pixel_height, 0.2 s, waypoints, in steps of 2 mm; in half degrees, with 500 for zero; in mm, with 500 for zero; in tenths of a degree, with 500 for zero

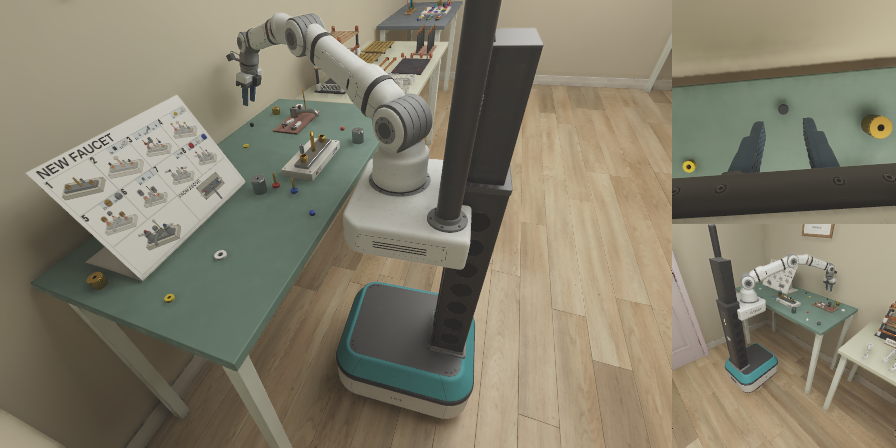R -394 484 1392, -26 96 11, 38 -1 92, 38. Base. Camera 1457, -5 64 76, 100 8 0

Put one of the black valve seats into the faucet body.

R248110464501499501500 B500500500
